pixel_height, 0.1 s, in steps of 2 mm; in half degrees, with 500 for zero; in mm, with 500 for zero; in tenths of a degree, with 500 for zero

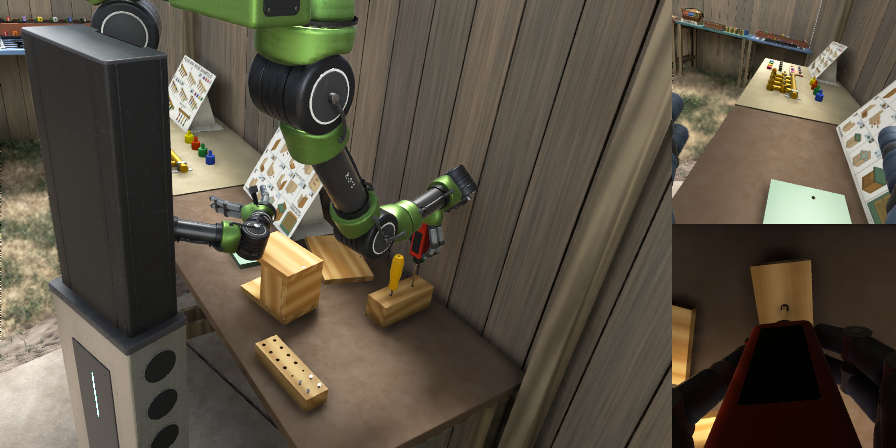R 311 737 1249, 0 100 0, 62 0 -78, 35, tips 0 -26 144, 12 26 146, -12 26 146. L -196 682 1350, -56 2 83, 82 -12 55, 126, tips 0 75 146, 12 -74 147, -12 -74 146. Base. Camera 1781, 5 48 88, 99 -11 0

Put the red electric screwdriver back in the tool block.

R418254511500500500485t500541477i500466486m500466486 L239195550500500500499t500500500i500500500m500500500 B500500500
